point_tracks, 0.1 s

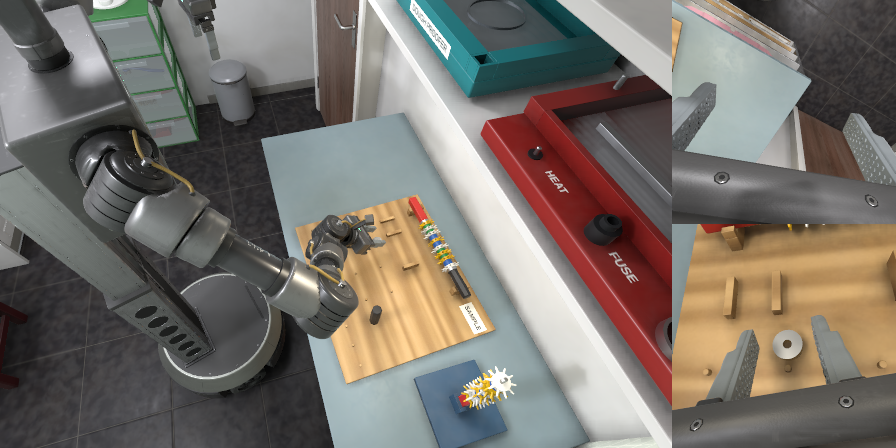R 124 37 1131, 68 7 73, 45 75 -49, 46. L -325 -453 923, -1 55 83, -54 -71 46, 110. Base. Camera 1017, 1 -55 -83
0: (350.0, 233.2, 1.043)
1: (370.2, 227.0, 1.147)
2: (381.0, 243.6, 1.115)
10: (189.4, -10.1, 0.823)
11: (195.3, 29.5, 0.953)
12: (214.9, 54.5, 0.893)
base: (0.000, 0.000, 0.000)

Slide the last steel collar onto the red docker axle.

0: (350.8, 235.3, 1.058)
1: (370.7, 228.9, 1.161)
2: (381.4, 245.4, 1.129)
10: (189.5, -10.1, 0.823)
11: (195.4, 29.5, 0.953)
12: (214.9, 54.5, 0.893)
